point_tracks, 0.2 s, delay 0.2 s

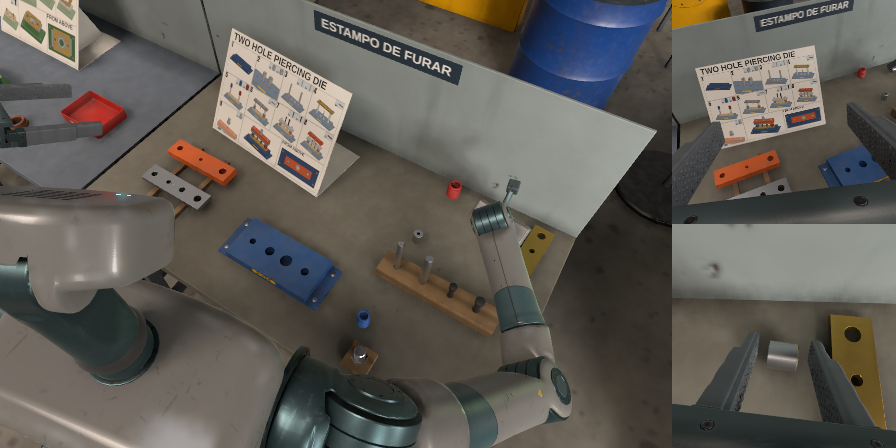R 435 -3 1214, 44 1 90, 75 54 -38, 52. L -462 -206 859, 70 -23 67, 65 60 -47, 128. Base. Camera 1051, -1 -56 -83
0: (500.1, 221.2, 1.107)
1: (494.1, 214.2, 1.228)
2: (519.1, 229.5, 1.201)
10: (-1.0, 113.5, 0.779)
11: (94.5, 129.0, 0.825)
12: (61.9, 88.7, 0.894)
base: (0.000, 0.000, 0.000)

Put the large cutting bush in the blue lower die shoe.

0: (498.8, 225.8, 1.124)
1: (492.9, 218.3, 1.245)
2: (517.5, 233.5, 1.218)
10: (-0.6, 113.5, 0.779)
11: (94.8, 129.0, 0.825)
12: (62.1, 88.7, 0.894)
